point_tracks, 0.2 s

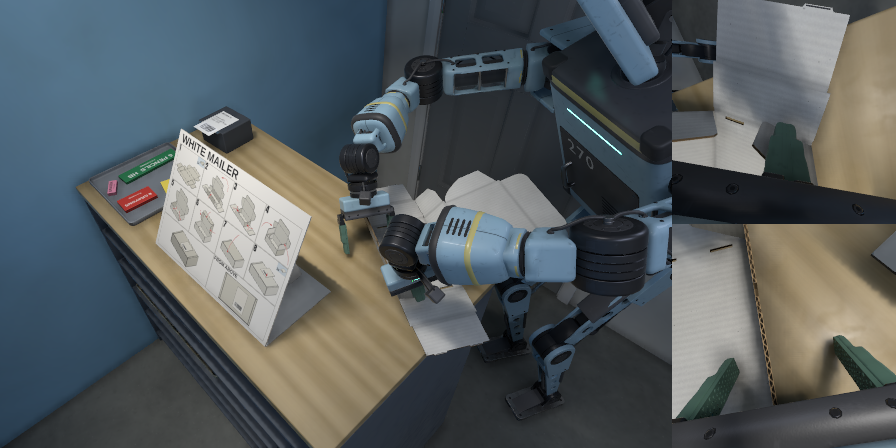R 80 48 1108, 13 96 26, -97 18 -18, 104. L 175 149 967, 27 58 77, -93 36 6, 0. Base. Camera 836, -2 -71 -71
0: (362.7, 194.7, 1.076)
1: (392.5, 238.3, 1.119)
2: (343.6, 247.9, 1.096)
10: (409.6, 264.8, 0.875)
11: (413.6, 295.4, 0.968)
12: (422.5, 292.0, 0.966)
base: (0.000, 0.000, 0.000)

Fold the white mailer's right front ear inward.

0: (364.0, 199.0, 1.084)
1: (392.2, 242.7, 1.129)
2: (343.5, 251.3, 1.104)
10: (414.2, 251.2, 0.891)
11: (411.4, 282.9, 0.986)
12: (420.3, 280.1, 0.986)
